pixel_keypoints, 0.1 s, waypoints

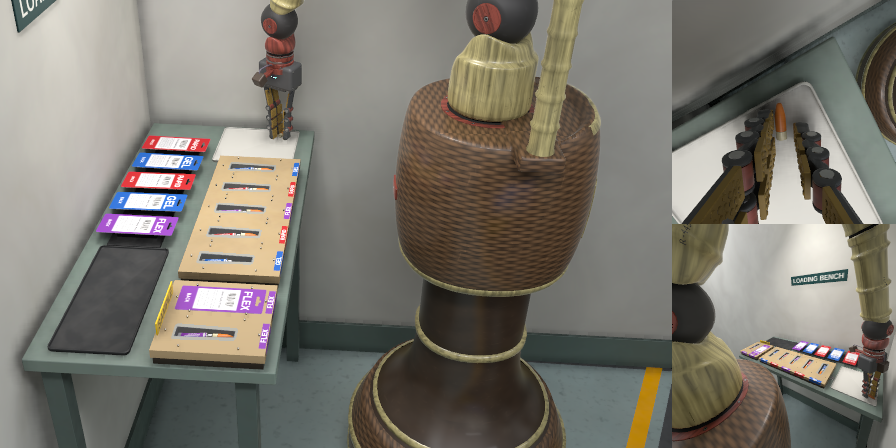R -133 -229 1901, -3 81 59, 86 31 -39, 17. Camera 871, 3 -84 -54

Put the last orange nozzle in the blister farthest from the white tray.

R444293500439356500451363500
